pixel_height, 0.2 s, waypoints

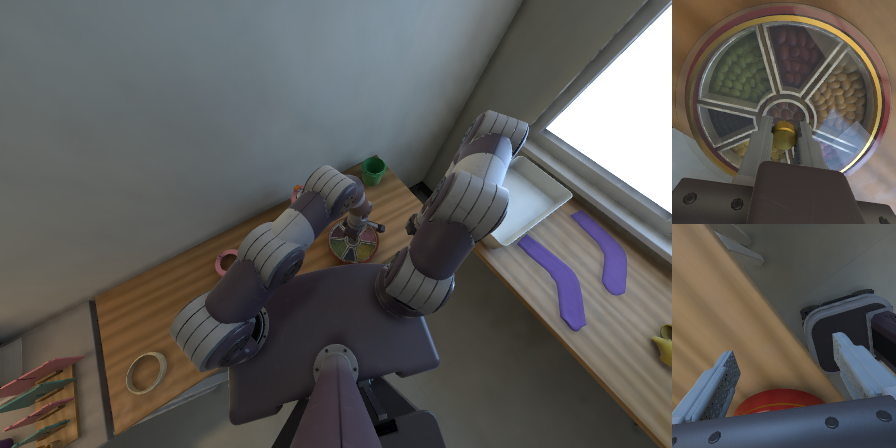R 296 808 334, 0 100 0, 10 0 -99, 94. L 70 837 354, -2 100 -3, 49 4 87, 25. Base. Camera 908, 0 90 44, 100 0 0

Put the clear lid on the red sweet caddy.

R411238099 L353236067500500500490 B500500500
